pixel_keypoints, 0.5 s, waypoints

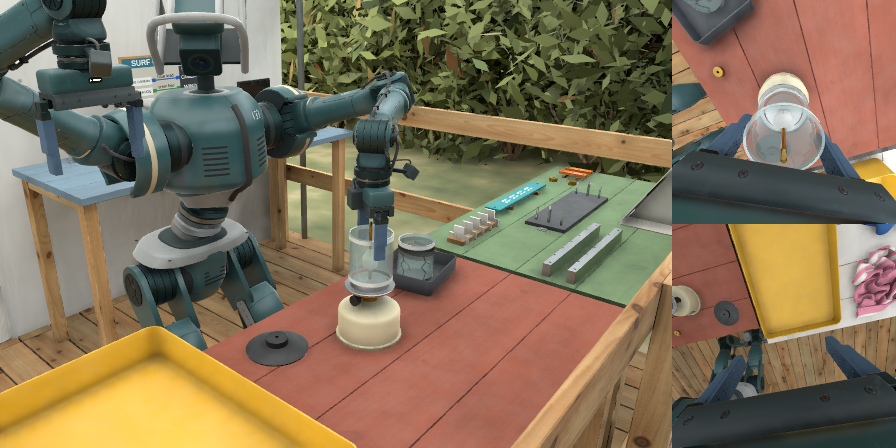R -330 -93 804, 0 93 36, -66 27 -70, 110. L 67 38 1106, 0 93 35, 26 34 -90, 87. Base. Camera 632, 0 -93 -36

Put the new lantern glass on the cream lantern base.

R250266500 L535450505542554508526524502 B500500500
